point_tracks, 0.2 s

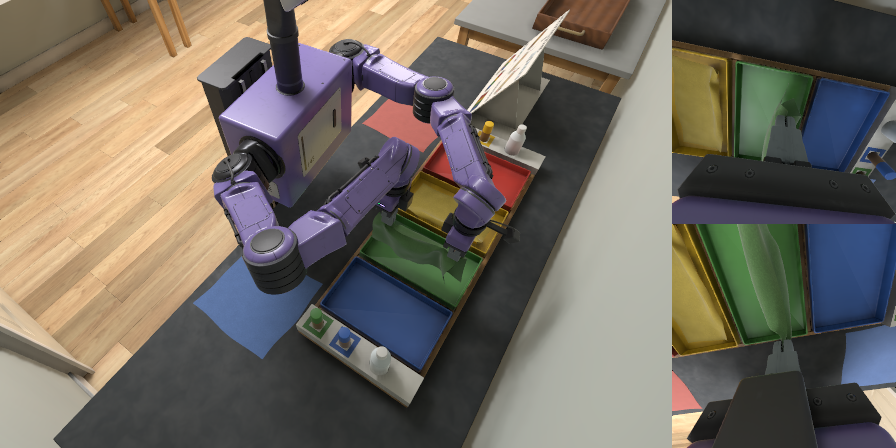R 131 -15 995, 2 56 83, -57 69 -45, 2. L 279 69 934, 3 56 83, -57 69 -44, 2. Base. Camera 1800, -3 -56 -83
0: (392.2, 186.2, 0.896)
1: (389.9, 214.0, 1.000)
2: (385.4, 220.1, 0.990)
10: (466.8, 223.9, 0.834)
11: (452.1, 255.7, 0.929)
12: (456.2, 249.0, 0.939)
base: (0.000, 0.000, 0.000)

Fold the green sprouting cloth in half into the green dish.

0: (393.5, 188.6, 0.908)
1: (391.4, 215.4, 1.013)
2: (386.4, 222.1, 1.002)
10: (467.5, 226.0, 0.847)
11: (453.1, 256.9, 0.943)
12: (457.0, 250.5, 0.952)
